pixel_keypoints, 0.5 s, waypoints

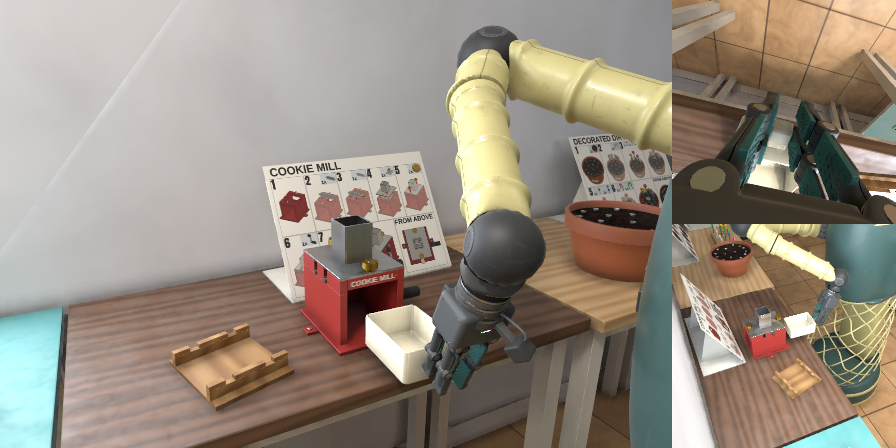R 157 207 698, -14 78 61, -92 13 -38, 21. Base. Camera 469, -1 -95 -30

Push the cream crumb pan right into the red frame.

R626626525605707516594712527
